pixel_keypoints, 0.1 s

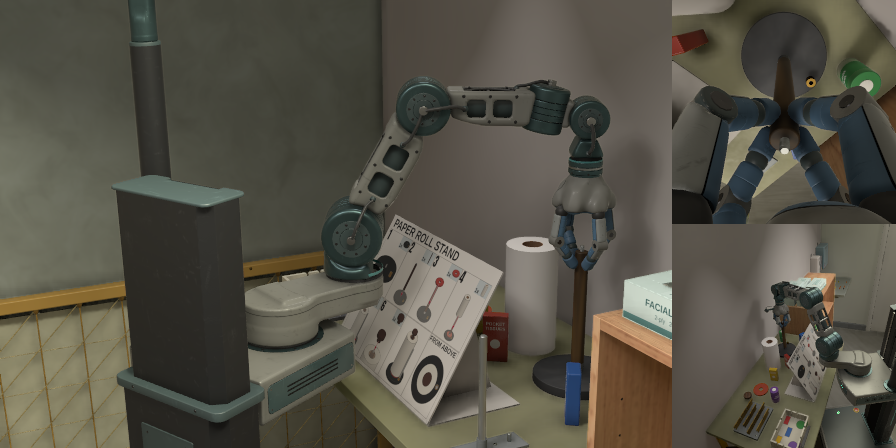R 449 64 1748, 3 96 27, 33 25 -91, 17, tips 0 -17 156, 18 0 157, 0 18 157, -18 0 156. Base. Camera 808, -3 -96 -28

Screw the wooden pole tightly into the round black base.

R744458501741549498742555505t500525485i461500469m501459468r540500469 B500500500
